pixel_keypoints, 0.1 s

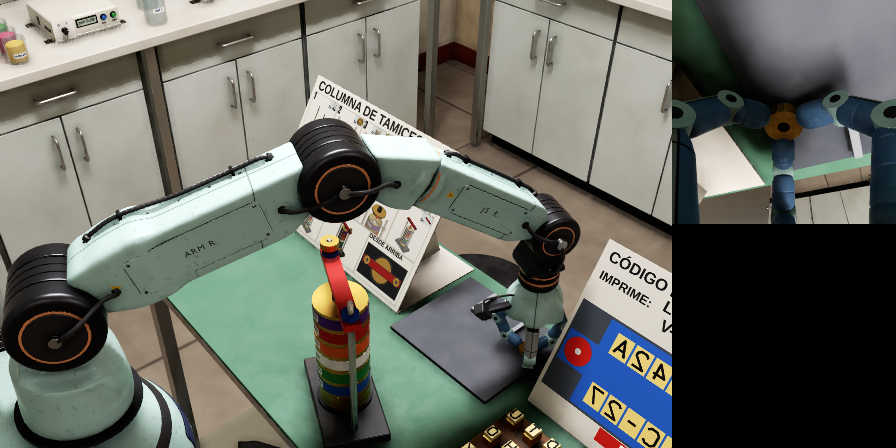R 311 206 1222, 4 81 59, 22 -58 78, 21, tips 0 -20 132, 17 9 132, -15 8 132. Base. Camera 922, -4 -80 -59

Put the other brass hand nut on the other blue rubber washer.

R698589487690682493689665483t500503498i494497497m506498497 B500500500
